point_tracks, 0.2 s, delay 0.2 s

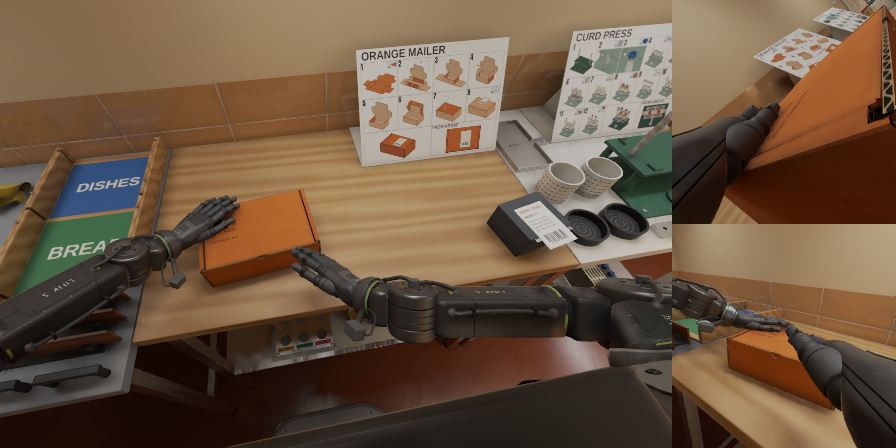R -51 132 545, -64 53 56, -40 -85 35, 26, tips 47 87 63, 23 122 80, 3 129 85, -15 121 82, -34 103 72. L -272 25 712, 26 19 95, -50 87 -4, 23, tips 45 -88 62, 24 -119 81, 4 -129 86, -14 -121 82, -33 -103 71. Base. Head -10 54. Camera 623, 0 -59 -81
0: (350.9, 266.3, 0.478)
1: (311.5, 308.1, 0.537)
2: (302.3, 284.5, 0.553)
3: (0.047, 0.087, 0.063)
4: (0.023, 0.122, 0.080)
5: (0.003, 0.129, 0.085)
6: (-0.015, 0.121, 0.082)
7: (-0.034, 0.103, 0.072)
10: (182.8, 224.2, 0.599)
11: (215.6, 241.7, 0.711)
12: (225.0, 225.9, 0.713)
13: (0.045, -0.088, 0.062)
14: (0.024, -0.119, 0.081)
15: (0.004, -0.129, 0.086)
16: (-0.014, -0.121, 0.082)
17: (-0.033, -0.103, 0.071)
base: (0.000, 0.000, 0.000)
head: (-0.174, 0.943)

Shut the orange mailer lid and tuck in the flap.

0: (350.7, 266.2, 0.478)
1: (311.5, 308.2, 0.537)
2: (302.1, 284.3, 0.553)
4: (0.023, 0.122, 0.079)
6: (-0.015, 0.122, 0.082)
7: (-0.034, 0.103, 0.071)
10: (167.4, 214.7, 0.582)
11: (201.8, 236.6, 0.693)
12: (212.5, 220.0, 0.697)
13: (0.049, -0.086, 0.063)
14: (0.022, -0.118, 0.083)
15: (0.004, -0.128, 0.086)
16: (-0.015, -0.122, 0.082)
